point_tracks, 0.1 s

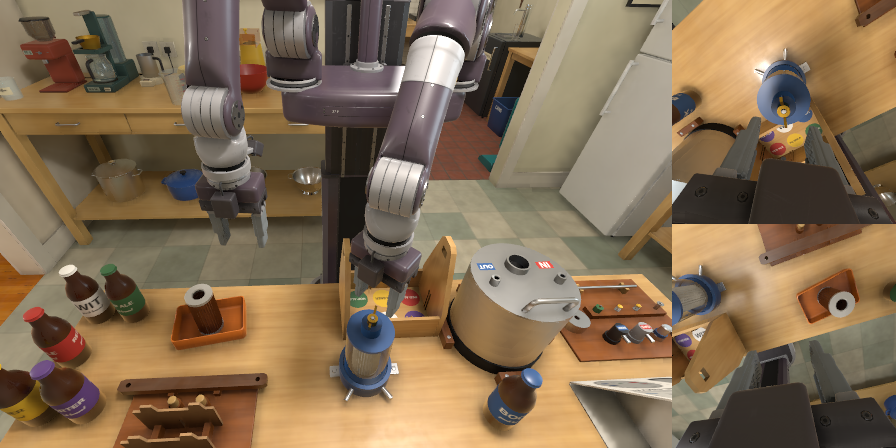R -166 23 561, -2 77 64, -100 -6 5, 58. L 70 124 534, -2 76 65, -77 -43 48, 53. Base. Camera 695, 2 -77 -64
0: (228.9, 178.2, 0.484)
1: (264.0, 237.1, 0.559)
2: (221.0, 234.4, 0.563)
10: (385.1, 245.5, 0.456)
11: (358.9, 284.6, 0.551)
12: (394.6, 308.0, 0.516)
base: (0.000, 0.000, 0.000)

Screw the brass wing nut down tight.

0: (229.1, 177.9, 0.484)
1: (264.1, 236.8, 0.559)
2: (221.1, 234.1, 0.563)
10: (394.0, 215.9, 0.458)
11: (357.4, 254.5, 0.563)
12: (413.2, 287.9, 0.509)
